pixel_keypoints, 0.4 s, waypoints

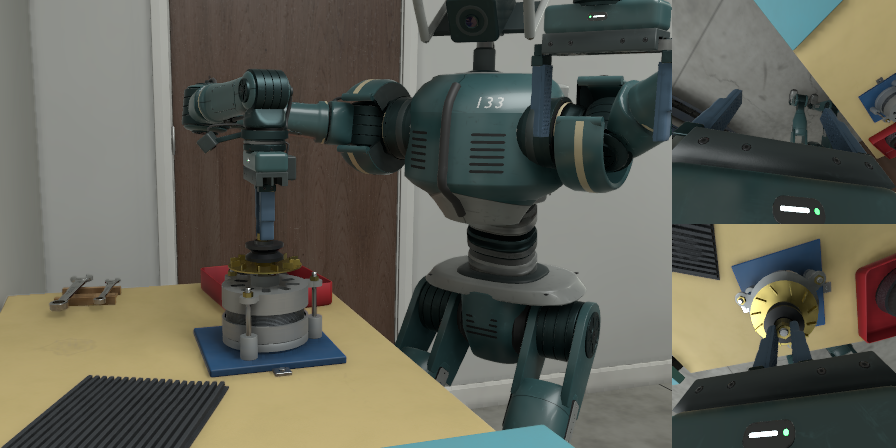R -108 10 1109, -1 99 16, -28 -16 95, 18. L 266 -98 742, -1 99 17, -78 -11 61, 110. Base. Camera 381, 1 -99 -17

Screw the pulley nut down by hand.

R427390500426509508429506493 L768172500 B500500500
